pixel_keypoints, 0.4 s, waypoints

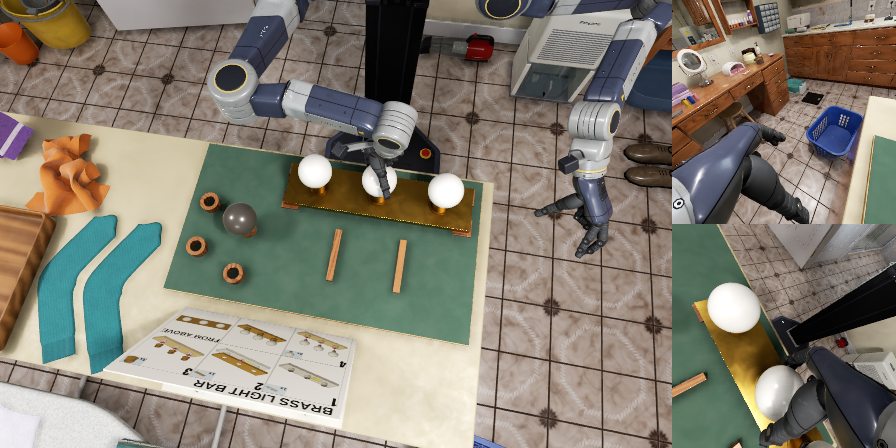R 99 -104 982, 16 68 72, -22 -68 70, 96, tips 15 -9 124, 23 102 125, 6 102 125, -10 40 66, -21 39 59. L 470 16 898, -28 56 78, -65 -71 28, 96, tips 15 11 124, 24 -102 126, 6 -104 125, -10 -40 66, -21 -39 60. Base. Camera 1895, -6 -33 -94

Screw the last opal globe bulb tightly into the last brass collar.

R538366500546447513537414488t500516501i500487500m500485500r500500500l500501499 L766458500t500500500i500499499m500500500r500500500l501500499 B500500500
